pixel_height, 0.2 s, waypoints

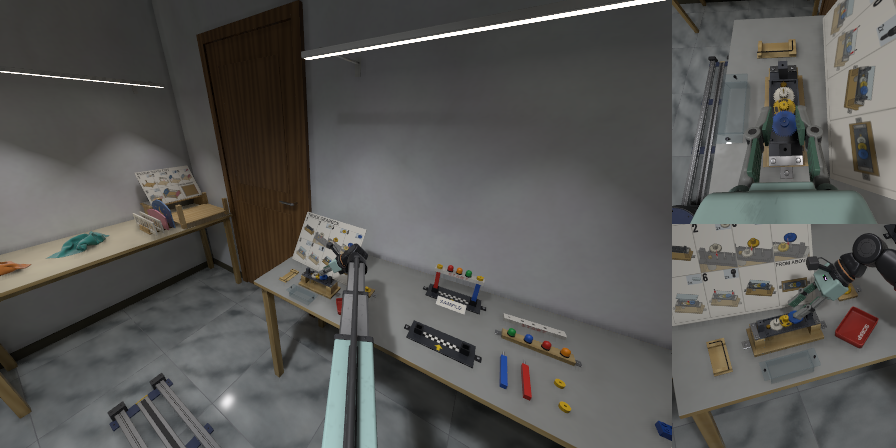R -57 659 947, -64 65 42, 55 0 84, 30. Camera 771, 0 40 92, 100 0 0

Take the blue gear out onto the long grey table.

R323272098500500500500
